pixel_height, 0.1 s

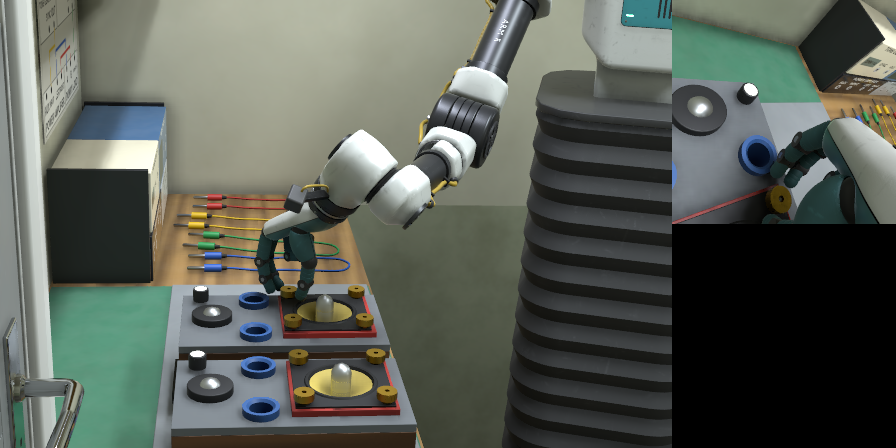R -45 565 1318, 0 100 0, -77 0 63, 30, tips 13 24 124, 24 69 125, 6 69 126, -9 40 61, -22 40 54. Base. Camera 697, 1 34 94, 100 -4 0

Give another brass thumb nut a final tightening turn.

R286280142500498500498t502501500i500500500m500500500r500500502l500500503 B500500500
